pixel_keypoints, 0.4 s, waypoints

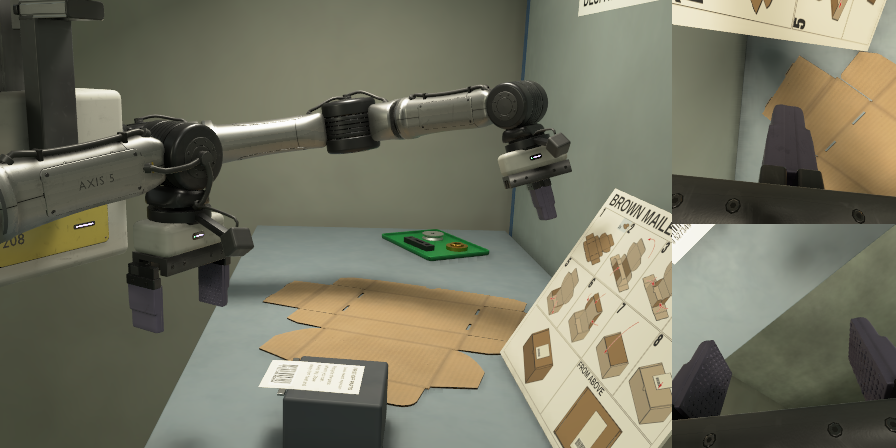R -176 93 807, -2 98 22, -53 18 -83, 94. L 328 -19 1100, 27 96 1, -96 27 6, 0. Base. Camera 1253, 2 -98 -22

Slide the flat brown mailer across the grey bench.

R344467500 L706520523729625529744617521 B500500500
